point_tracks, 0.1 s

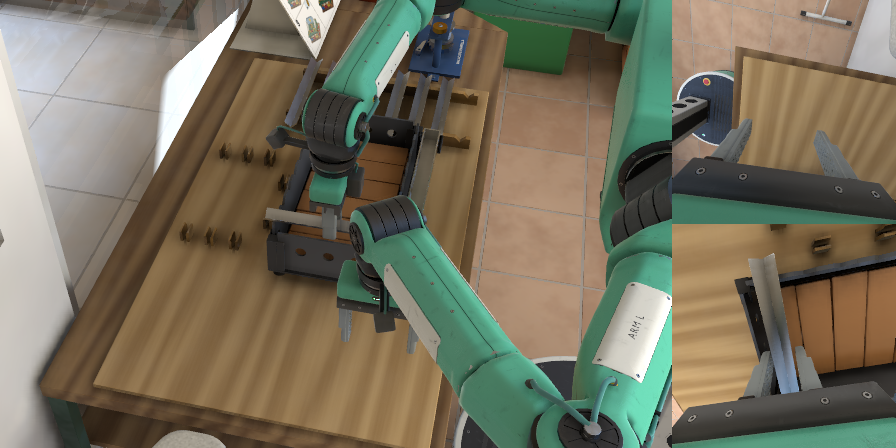R -6 -2 1416, -1 70 71, 22 -69 69, 29. L 59 154 1235, -1 71 70, -98 -16 14, 80. Base. Camera 1121, 2 -71 -71
0: (332.3, 164.4, 1.331)
1: (327.9, 232.9, 1.399)
2: (334.8, 211.2, 1.433)
10: (382.3, 277.3, 1.151)
11: (342.2, 329.6, 1.242)
12: (414.0, 342.6, 1.228)
base: (0.000, 0.000, 0.000)

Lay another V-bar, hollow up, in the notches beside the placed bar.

0: (333.3, 157.6, 1.324)
1: (328.8, 226.7, 1.392)
2: (335.7, 205.0, 1.426)
10: (382.5, 277.2, 1.151)
11: (342.2, 329.5, 1.242)
12: (414.1, 342.5, 1.228)
